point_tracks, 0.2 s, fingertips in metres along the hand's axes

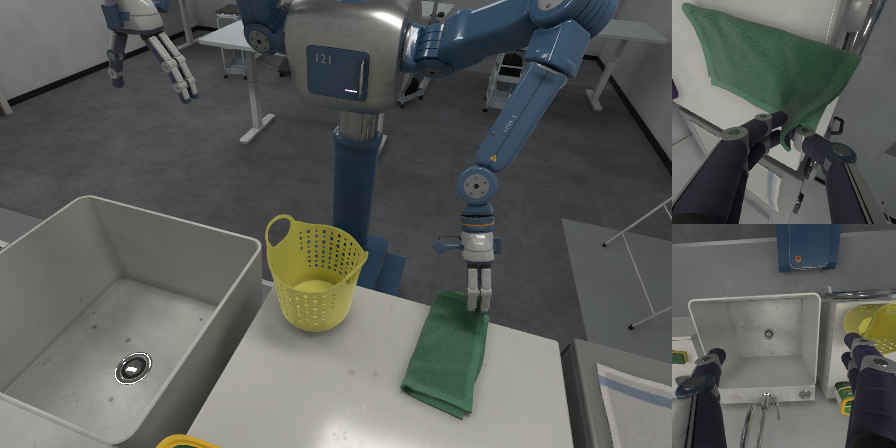R -324 -243 652, -4 75 66, 95 23 -21, 126, tips 0 -75 146, 12 74 147, -12 74 147. L 279 156 732, 7 98 18, 24 -19 95, 0, tips 0 9 147, 12 -4 148, -12 -6 148. Camera 650, 4 -75 -66
0: (128.5, 7.5, 0.573)
1: (116.9, 78.7, 0.667)
2: (187.0, 91.3, 0.636)
3 thumb: (0.000, -0.075, 0.146)
4 index: (0.012, 0.074, 0.147)
5 middle: (-0.012, 0.074, 0.147)
10: (475.9, 242.9, 0.710)
11: (475.4, 299.8, 0.742)
12: (476.6, 303.8, 0.723)
13 thumb: (0.000, 0.009, 0.147)
14 index: (0.012, -0.004, 0.148)
15 middle: (-0.012, -0.006, 0.148)

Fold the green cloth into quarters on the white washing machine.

10: (475.9, 240.3, 0.703)
11: (474.8, 298.5, 0.732)
12: (475.9, 302.3, 0.713)
13 thumb: (0.000, -0.005, 0.140)
14 index: (0.012, 0.008, 0.142)
15 middle: (-0.012, 0.005, 0.143)
